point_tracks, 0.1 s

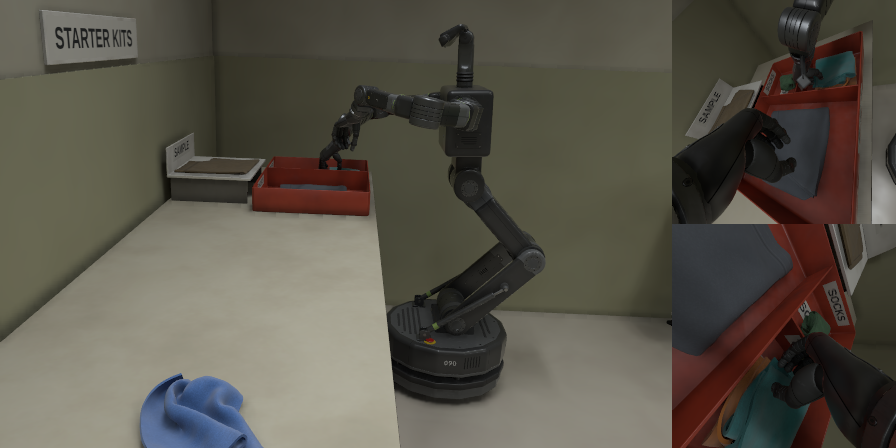R -11 -220 2574, 22 77 60, -97 23 6, 25, tips 15 27 124, 21 66 125, 4 66 125, -13 68 122, -28 69 109. L 47 -286 2251, -3 96 29, 62 25 -74, 22, tips 15 -28 124, 21 -66 125, 4 -65 125, -12 -66 122, -27 -68 109. Base. Camera 602, 4 -96 -29
0: (325.8, 147.0, 2.502)
1: (337.5, 169.7, 2.573)
2: (327.2, 172.2, 2.576)
3: (0.015, 0.027, 0.124)
4: (0.021, 0.066, 0.125)
5: (0.004, 0.066, 0.125)
6: (-0.013, 0.068, 0.122)
7: (-0.028, 0.069, 0.109)
10: (349.1, 112.8, 2.216)
11: (351.5, 146.5, 2.236)
12: (344.1, 144.7, 2.267)
13: (0.015, -0.028, 0.124)
14: (0.021, -0.066, 0.125)
15: (0.004, -0.065, 0.125)
16: (-0.012, -0.066, 0.122)
17: (-0.027, -0.068, 0.109)
base: (0.000, 0.000, 0.000)

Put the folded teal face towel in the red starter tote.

0: (326.4, 148.9, 2.499)
1: (338.2, 170.7, 2.574)
2: (327.7, 173.3, 2.577)
3: (0.015, 0.026, 0.124)
4: (0.021, 0.067, 0.125)
5: (0.004, 0.069, 0.126)
7: (-0.028, 0.070, 0.109)
10: (349.2, 112.8, 2.216)
11: (351.5, 146.5, 2.235)
12: (344.2, 144.7, 2.267)
14: (0.021, -0.066, 0.126)
15: (0.004, -0.066, 0.125)
